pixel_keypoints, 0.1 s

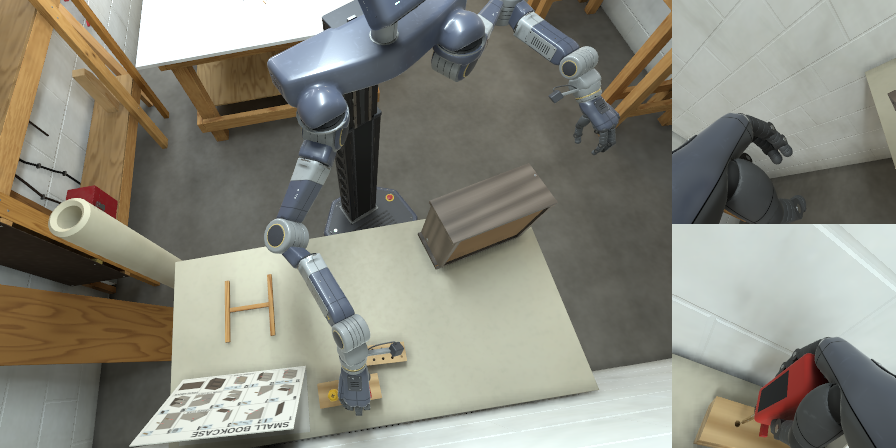R 73 435 916, 14 43 89, -4 90 -43, 35, tips 7 23 123, 22 71 125, 6 75 126, -13 65 121, -28 87 110. L 746 -235 1032, 23 60 77, -48 -62 62, 44, tips 15 -17 124, 23 -76 125, 6 -76 125, -10 -41 66, -21 -39 60. Base. Camera 2031, -8 -40 -91

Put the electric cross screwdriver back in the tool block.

R523746509527733504527759512t509549475i497471489m499481494r501496499l500500500 L764329500740374497758387503t500500500i500500500m500500500r500500500l500500500 B500500500
